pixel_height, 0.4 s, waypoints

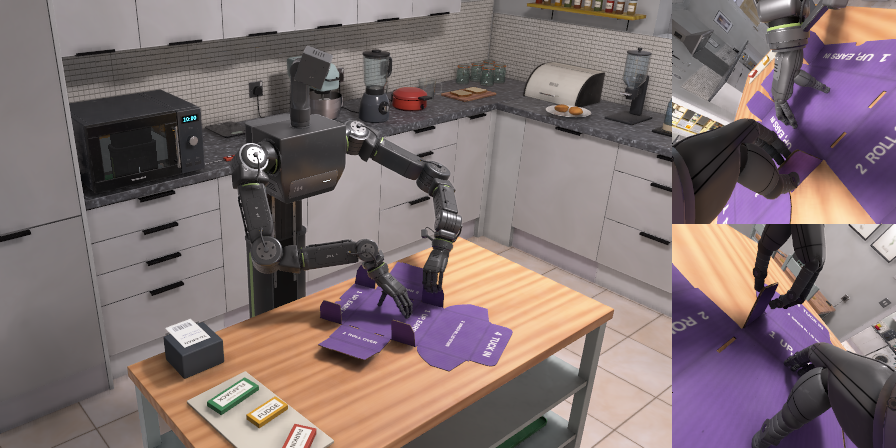R 190 1094 1744, 1 100 -1, 86 -1 -51, 81, tips 12 -10 103, 18 88 105, 3 90 105, -10 90 102, -24 88 86. L 305 1045 1791, 8 100 -4, 53 -1 85, 18, tips 13 -26 104, 17 -56 105, 3 -57 105, -11 -57 102, -24 -59 92. Base. Camera 1107, 1 42 91, 100 -1 0

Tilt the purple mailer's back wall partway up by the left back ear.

R393310005502500503499t500500500i500501500m500499502r499500500l500500500 L431286061500500500491t499497501i500507501m500508500r500507500l500508500 B500500500
